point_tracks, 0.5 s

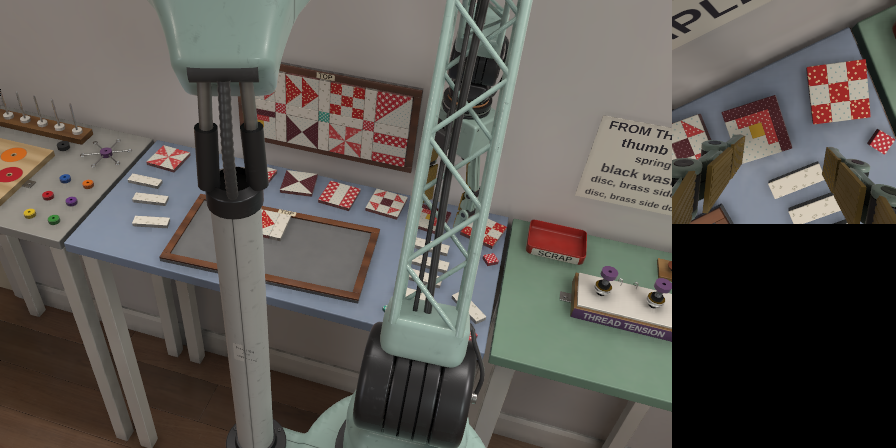R 227 -41 1393, -6 74 67, 64 54 -54, 88. Base. Camera 972, 3 -74 -67
0: (453.4, 157.4, 1.313)
1: (424.7, 190.2, 1.422)
2: (462.4, 217.4, 1.364)
base: (0.000, 0.000, 0.000)

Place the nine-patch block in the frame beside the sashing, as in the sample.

0: (496.6, 165.5, 1.331)
1: (462.8, 200.8, 1.433)
2: (509.2, 220.9, 1.389)
